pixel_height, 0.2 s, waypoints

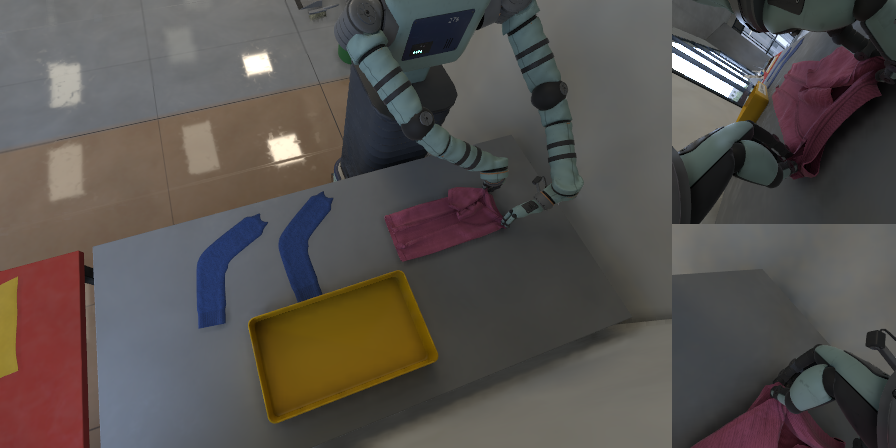R 589 974 560, -10 99 -3, 95 10 28, 0, tips 15 36 102, 17 48 105, 3 47 104. L 635 968 421, -11 97 -22, 92 19 36, 0, tips 16 -37 103, 18 -50 106, 3 -41 103. Base. Camera 998, 4 92 39, 100 -4 0

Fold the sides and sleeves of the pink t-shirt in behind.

R484188022t502524487i499479490m501492495 L506223028t501476486i498523489m501505497 B500500500
